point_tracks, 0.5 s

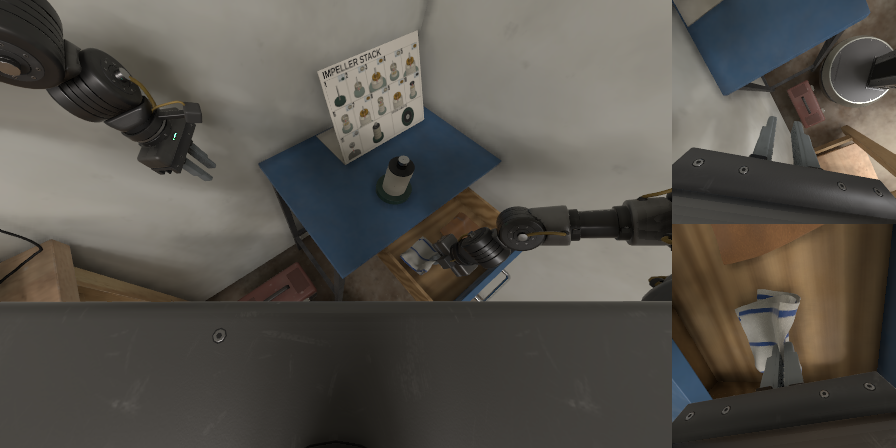R 318 114 726, -14 28 95, 57 80 -16, 3. L -287 -120 505, 21 33 92, -6 94 -32, 22. Base. Head 0 62. Camera 1441, 0 -47 -88
0: (459.2, 252.7, 0.612)
1: (432.1, 255.7, 0.728)
2: (436.8, 261.8, 0.724)
10: (155.3, 131.2, 0.394)
11: (203.6, 177.3, 0.498)
12: (208.2, 160.9, 0.511)
base: (0.000, 0.000, 0.000)
head: (-0.001, 1.081)

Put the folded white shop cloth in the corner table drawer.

0: (458.6, 260.5, 0.630)
1: (436.0, 267.3, 0.743)
2: (441.4, 273.2, 0.736)
10: (155.2, 131.2, 0.394)
11: (203.5, 177.2, 0.498)
12: (208.1, 160.9, 0.511)
